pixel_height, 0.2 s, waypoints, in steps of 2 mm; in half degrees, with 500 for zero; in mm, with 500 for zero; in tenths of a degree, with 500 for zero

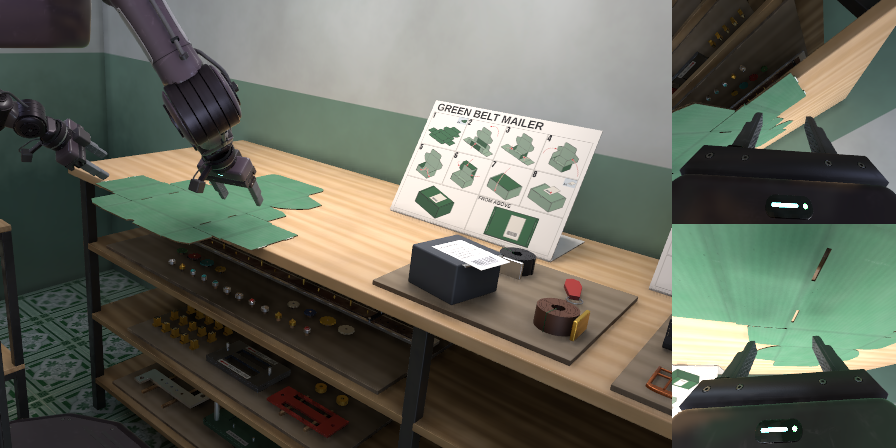R -181 429 1366, 26 78 57, -92 2 40, 80. L -541 418 1511, 52 60 61, -32 -53 79, 60. Base. Camera 1282, 3 33 94, 100 -8 0

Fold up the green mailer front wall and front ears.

R219193425498487502503 L083173425525517511500 B500500500
